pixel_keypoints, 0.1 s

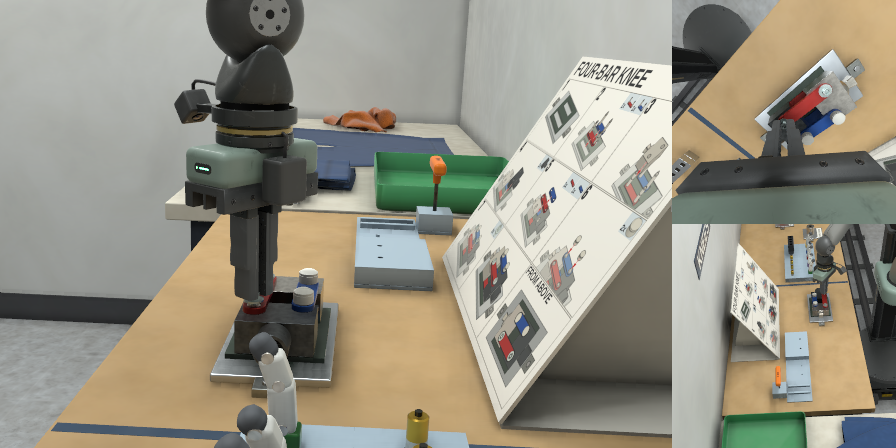R -71 50 639, -3 97 25, 63 -17 76, 8. Camera 282, 4 -97 -25

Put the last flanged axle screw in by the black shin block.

R418381501406588511429585490
